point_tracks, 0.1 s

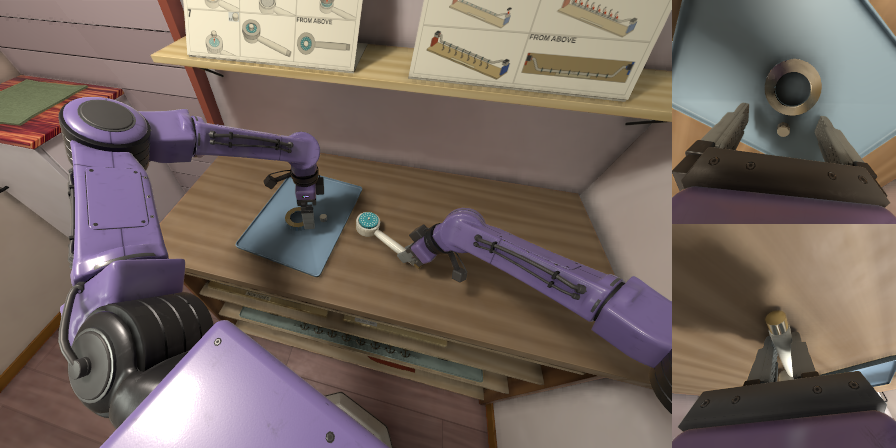R 191 80 713, -29 33 90, -72 54 -44, 22. L -77 -37 765, 0 62 78, -6 -78 62, 94. Base. Head 33 51. Camera 623, 0 -63 -78
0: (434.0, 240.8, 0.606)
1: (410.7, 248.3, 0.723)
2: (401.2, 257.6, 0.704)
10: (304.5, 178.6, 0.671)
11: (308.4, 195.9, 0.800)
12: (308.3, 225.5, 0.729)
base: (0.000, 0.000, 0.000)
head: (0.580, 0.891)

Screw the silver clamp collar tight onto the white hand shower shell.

0: (433.9, 241.1, 0.607)
1: (409.4, 249.9, 0.721)
2: (402.7, 256.4, 0.708)
10: (291.4, 178.8, 0.677)
11: (295.5, 196.1, 0.806)
12: (298.3, 225.1, 0.736)
head: (0.579, 0.891)
